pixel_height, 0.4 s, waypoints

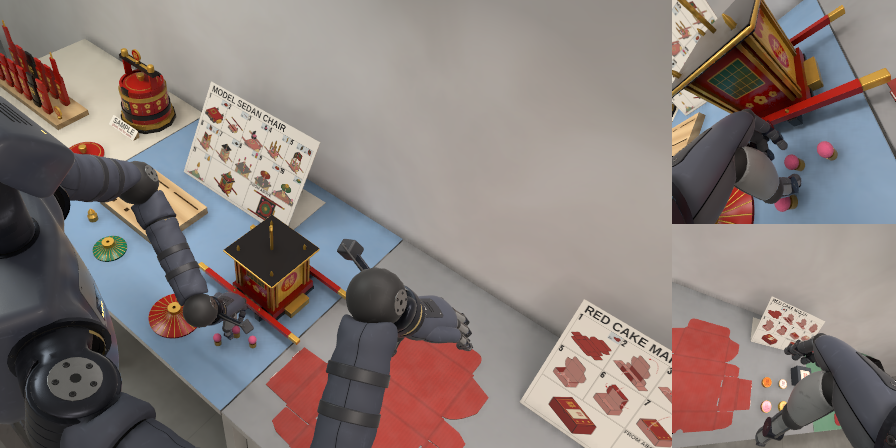R 169 804 510, 0 100 0, 89 0 45, 96, tips 15 -12 123, 21 106 124, 4 106 125, -13 107 122, -28 104 102. L -176 1314 868, 0 100 0, -37 0 -93, 22, tips 15 -21 125, 15 -73 125, 6 -43 74, -10 -40 67, -21 -39 60. Camera 1353, 4 73 68, 100 -6 0

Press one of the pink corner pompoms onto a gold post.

L235329025500500500490t500493500i500506500m500500500r500500500l500500500
